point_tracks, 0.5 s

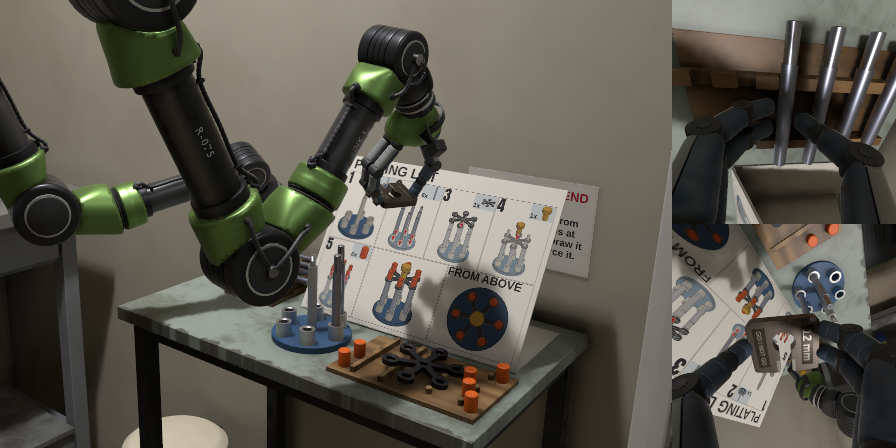R 93 -52 1212, -21 84 51, -87 8 -49, 57, tips 0 -37 144, 12 37 146, -12 37 146. L -108 82 1513, 6 92 39, 58 -35 74, 18, tips 0 18 145, 12 -17 147, -12 -17 147. Camera 1389, 3 -96 -28
0: (414.4, 120.4, 1.151)
1: (414.4, 188.2, 1.231)
2: (373.4, 191.1, 1.193)
3: (0.000, -0.037, 0.144)
4: (0.012, 0.037, 0.146)
5: (-0.012, 0.037, 0.146)
10: (274.3, 208.0, 1.467)
11: (285.8, 261.2, 1.527)
12: (273.6, 268.7, 1.499)
13: (0.000, 0.018, 0.145)
14: (0.012, -0.017, 0.147)
15: (-0.012, -0.017, 0.147)

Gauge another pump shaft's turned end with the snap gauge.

0: (414.4, 119.9, 1.151)
1: (410.7, 188.0, 1.227)
2: (377.4, 190.3, 1.196)
3: (0.000, -0.006, 0.136)
4: (0.012, 0.010, 0.139)
5: (-0.012, 0.010, 0.139)
10: (274.8, 214.1, 1.471)
11: (283.6, 268.6, 1.525)
12: (277.1, 272.6, 1.510)
13: (0.000, 0.010, 0.144)
14: (0.012, -0.007, 0.145)
15: (-0.012, -0.008, 0.146)
